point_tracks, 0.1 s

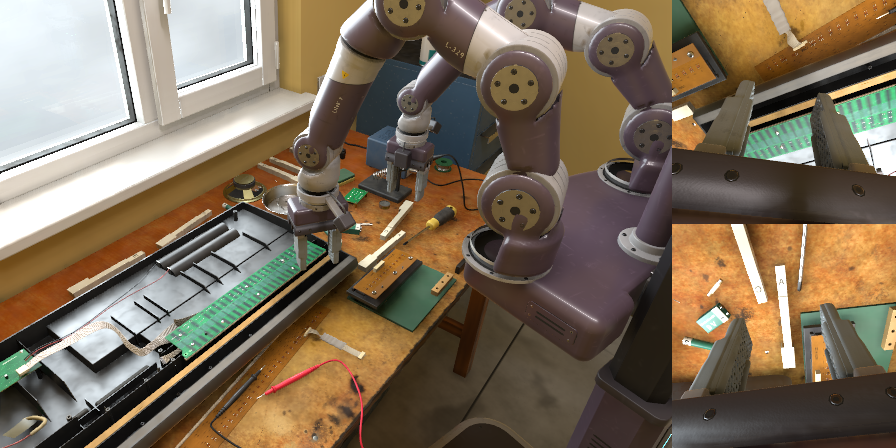R 161 -79 1263, -3 82 57, 85 32 -42, 60. L -33 60 985, -2 82 58, -94 18 -29, 50. Base. Camera 1553, 4 -82 -57
0: (409.9, 141.9, 1.195)
1: (389.2, 184.0, 1.280)
2: (420.3, 194.1, 1.246)
10: (316.9, 200.5, 0.916)
11: (298.0, 260.2, 0.975)
12: (334.8, 252.6, 0.995)
base: (0.000, 0.000, 0.000)

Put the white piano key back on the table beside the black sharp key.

0: (400.2, 157.8, 1.189)
1: (380.4, 198.6, 1.276)
2: (410.2, 210.2, 1.238)
10: (306.5, 214.3, 0.877)
11: (289.2, 278.9, 0.929)
12: (323.6, 265.1, 0.962)
